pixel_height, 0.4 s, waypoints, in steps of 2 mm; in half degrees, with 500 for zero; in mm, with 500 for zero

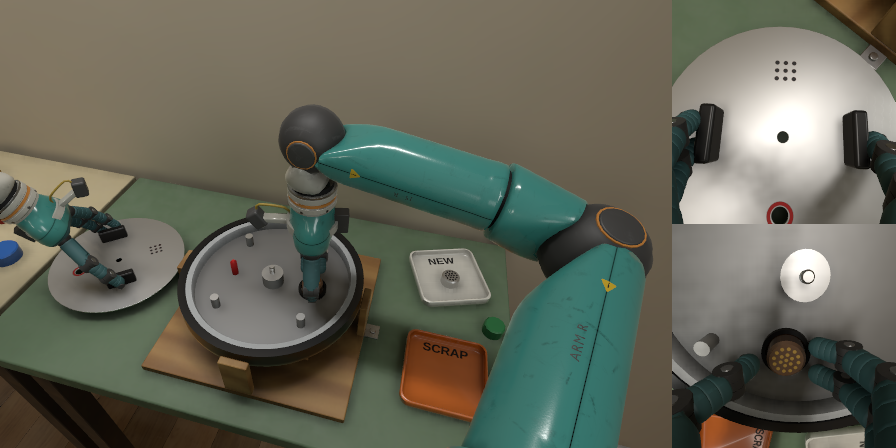R -18 473 391, 0 100 0, -1 0 100, 36, tips 0 -27 145, 12 26 146, -12 26 146. L -367 531 490, 47 85 23, 44 -1 -90, 122, tips 0 70 146, 12 -69 147, -12 -70 147. Camera 1375, 2 68 73, 100 -3 0

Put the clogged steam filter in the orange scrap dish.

R312281448500500500498t500503501i500497501m500498500 L110251422500500500485t500459503i500533504m500533505
